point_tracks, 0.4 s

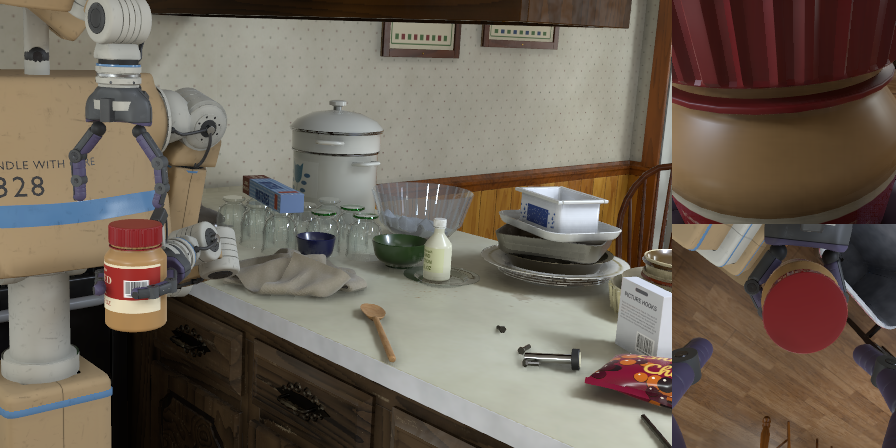R -298 -41 1248, -5 98 21, 97 9 -21, 100, tips 0 -59 146, 0 58 147. L -294 93 1248, -28 25 -93, -96 -8 27, 40, tips 0 33 143, 0 -23 142. Camera 527, 4 -98 -21
0: (117.7, 105.6, 1.223)
1: (78.3, 189.6, 1.261)
2: (158.6, 196.8, 1.235)
3: (0.000, -0.059, 0.146)
4: (0.000, 0.058, 0.147)
10: (161.0, 265.0, 1.359)
11: (101.7, 288.1, 1.256)
12: (140.7, 292.4, 1.240)
13: (0.000, 0.033, 0.143)
14: (0.000, -0.023, 0.142)

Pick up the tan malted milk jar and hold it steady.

0: (117.7, 105.5, 1.223)
1: (78.1, 189.5, 1.261)
2: (158.7, 196.8, 1.235)
10: (149.3, 264.5, 1.346)
11: (88.4, 287.5, 1.245)
12: (116.4, 291.4, 1.230)
13: (0.000, -0.001, 0.131)
14: (0.000, 0.020, 0.122)
